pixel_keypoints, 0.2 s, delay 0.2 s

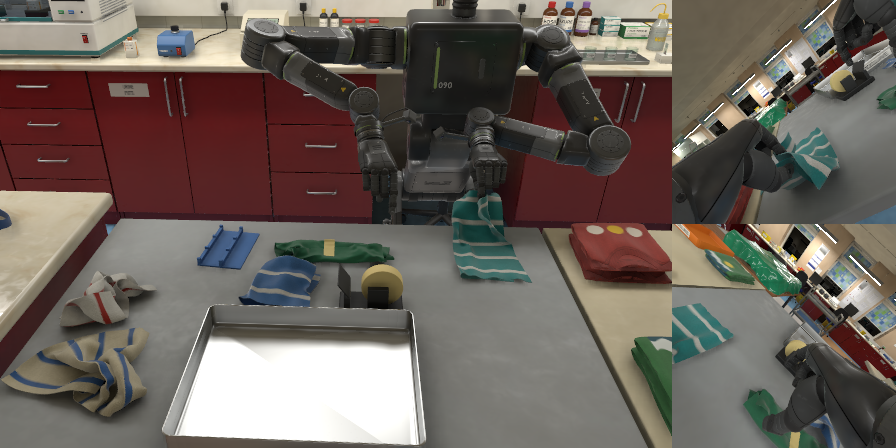R 108 -47 1250, 4 94 33, 21 31 -93, 54, tips 15 -1 124, 15 94 126, 6 44 74, -10 40 66, -22 39 60. L 340 -59 1336, -2 100 -3, 4 3 100, 0, tips 15 -39 123, 16 -54 125, 7 -45 63, -10 -42 56, -22 -42 51. Base. Camera 1520, 0 -86 -51

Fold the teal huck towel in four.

R547386500t500500500i500500500m500500500r500500500l500500500 L637398546639470525641466526t501488496i502512495m500500500r501500500l501501500 B500500500
